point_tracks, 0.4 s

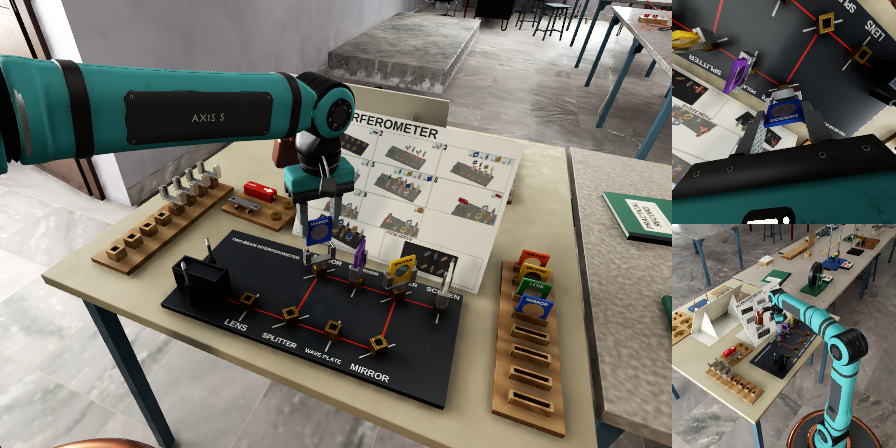R -31 1 723, -3 79 61, -91 22 -34, 49. Base. Camera 580, 3 -79 -61
0: (318.4, 166.0, 0.650)
1: (335.3, 219.5, 0.735)
2: (300.4, 227.9, 0.712)
base: (0.000, 0.000, 0.000)

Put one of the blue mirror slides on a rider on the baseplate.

0: (319.2, 168.5, 0.652)
1: (333.5, 222.0, 0.735)
2: (303.8, 229.3, 0.716)
